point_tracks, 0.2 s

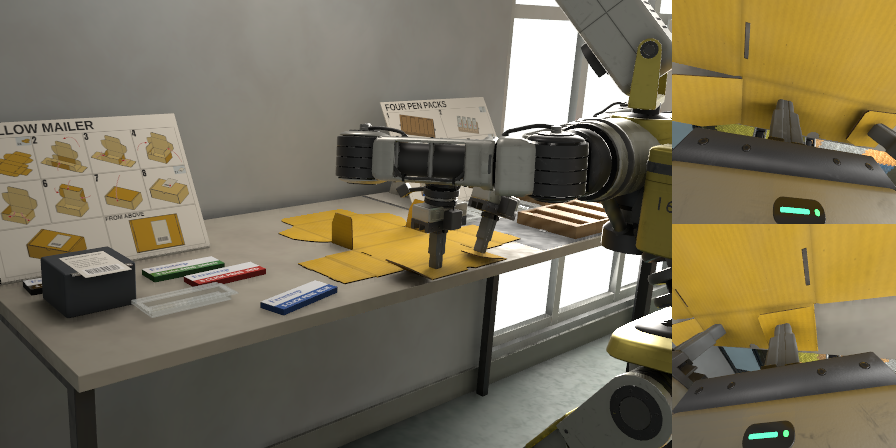R 305 48 1598, -29 96 3, 70 19 69, 0. L 199 75 1514, -4 96 27, 76 -14 63, 0. Base. Camera 474, 4 -96 -26
0: (496.8, 191.2, 1.594)
1: (477.1, 245.0, 1.591)
2: (482.5, 246.6, 1.604)
10: (439.5, 202.4, 1.482)
11: (438.1, 260.0, 1.520)
12: (431.3, 261.7, 1.507)
base: (0.000, 0.000, 0.000)

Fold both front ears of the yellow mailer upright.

0: (501.3, 181.1, 1.599)
1: (481.6, 234.7, 1.595)
2: (487.0, 236.5, 1.609)
10: (439.4, 204.8, 1.483)
11: (438.1, 262.2, 1.521)
12: (431.2, 264.0, 1.509)
